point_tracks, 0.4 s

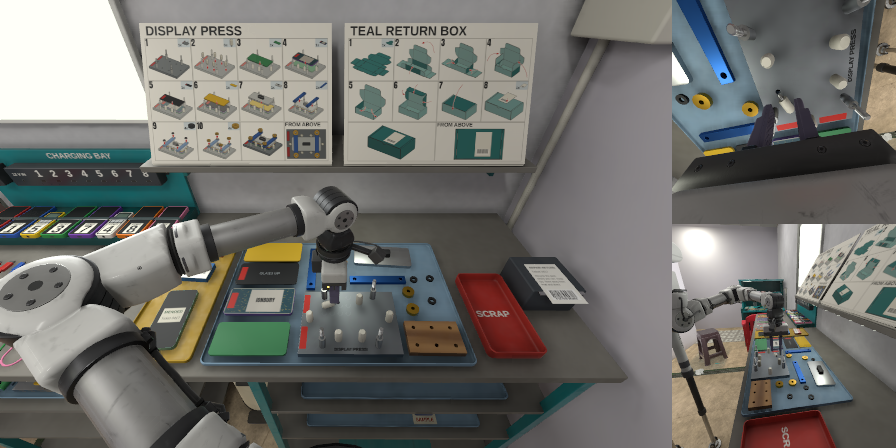R -3 151 605, 0 79 62, 0 62 -79, 29. Base. Head 0 38. Camera 563, 0 -79 -62
0: (333.4, 251.6, 0.531)
1: (333.5, 281.6, 0.624)
2: (333.4, 299.3, 0.586)
base: (0.000, 0.000, 0.000)
head: (0.001, 0.665)

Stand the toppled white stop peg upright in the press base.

0: (331.9, 254.2, 0.538)
1: (332.3, 283.9, 0.631)
2: (332.1, 301.4, 0.592)
